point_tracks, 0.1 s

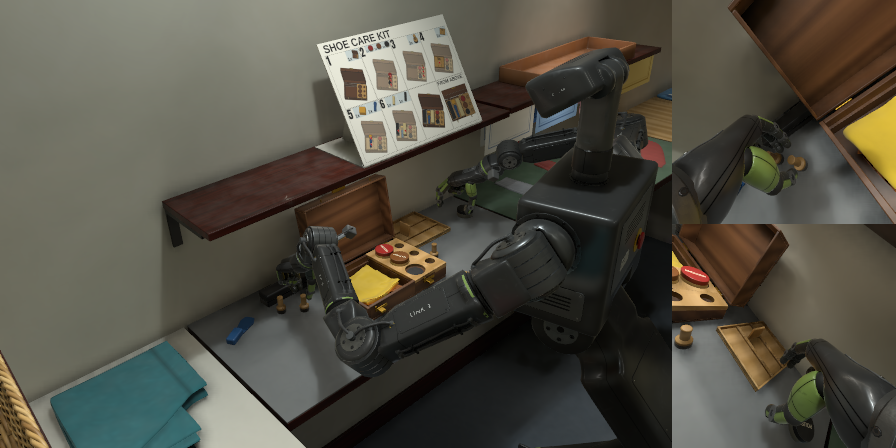R 347 -52 1779, -13 84 53, -92 -31 26, 66, tips 15 6 124, 24 87 125, 6 88 126, -10 40 66, -22 40 59. L -81 162 1487, 5 86 51, 64 36 -67, 31, tips 15 -24 124, 23 -70 125, 6 -70 125, -10 -40 66, -22 -39 60. Base. Camera 913, -6 -87 -48
0: (463.2, 169.2, 1.715)
1: (467.7, 209.7, 1.768)
2: (439.3, 201.0, 1.791)
3: (0.015, 0.006, 0.124)
4: (0.024, 0.087, 0.125)
5: (0.006, 0.088, 0.126)
6: (-0.010, 0.040, 0.066)
7: (-0.022, 0.040, 0.059)
10: (298.0, 248.2, 1.426)
11: (308.2, 294.0, 1.470)
12: (295.5, 284.8, 1.504)
13: (0.015, -0.024, 0.124)
14: (0.023, -0.070, 0.125)
15: (0.006, -0.070, 0.125)
16: (-0.010, -0.040, 0.066)
17: (-0.022, -0.039, 0.060)
base: (0.000, 0.000, 0.000)

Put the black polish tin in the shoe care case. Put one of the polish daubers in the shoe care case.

0: (466.2, 165.8, 1.742)
1: (471.7, 206.0, 1.792)
2: (444.1, 197.2, 1.822)
4: (0.024, 0.088, 0.125)
10: (297.9, 248.3, 1.426)
11: (308.1, 294.1, 1.469)
12: (295.4, 284.9, 1.504)
13: (0.015, -0.023, 0.124)
15: (0.006, -0.071, 0.125)
17: (-0.021, -0.039, 0.060)
